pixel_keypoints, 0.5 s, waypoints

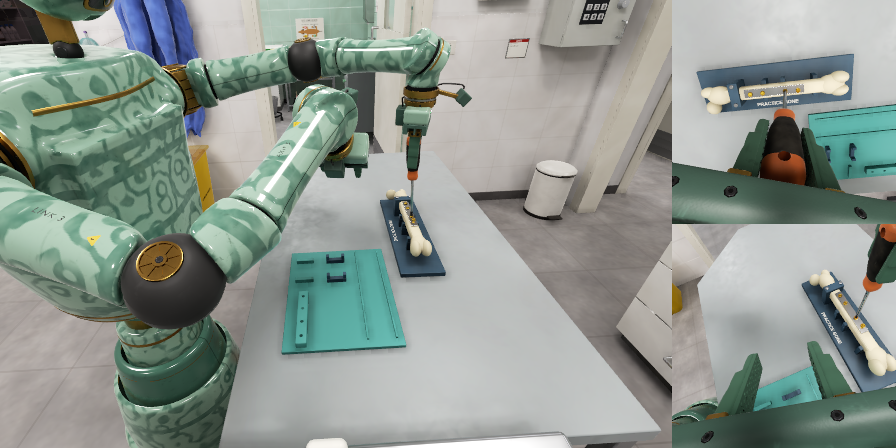R 15 -108 670, 14 21 97, 99 6 -16, 50. L 174 -145 741, 3 83 56, -31 54 -79, 33. Base. Camera 1345, -3 -84 -54

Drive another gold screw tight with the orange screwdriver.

R497380500 L583320504573402534582401479 B500500500
